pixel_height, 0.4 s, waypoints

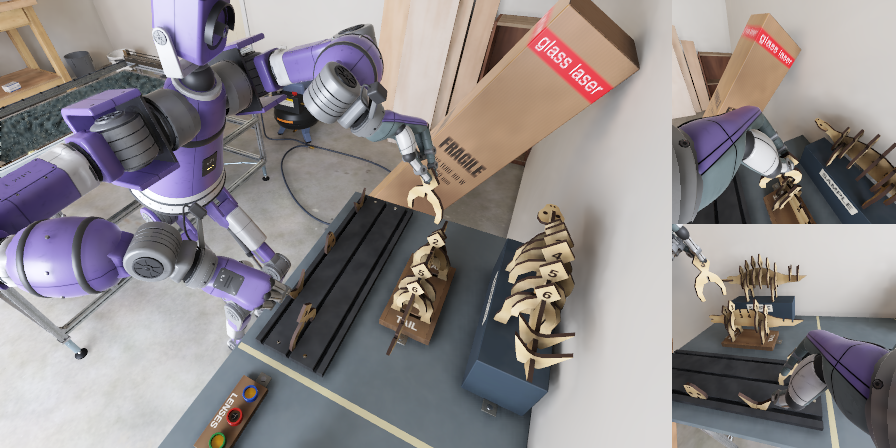R -123 537 392, 33 81 48, 83 0 -56, 15, tips 15 26 125, 15 68 126, 6 43 74, -10 40 66. L 158 373 509, 47 76 -45, -68 -2 -73, 0, tips 15 -37 125, 16 -54 126, 6 -43 68, -10 -41 61. Base. Camera 640, -2 70 72, 100 2 0

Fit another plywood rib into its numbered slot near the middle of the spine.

R276283104500500500501t500500500i500500500m500500499r500500500 L437203234500467499500t500495498i501506498m500500501r500500500 B500500500
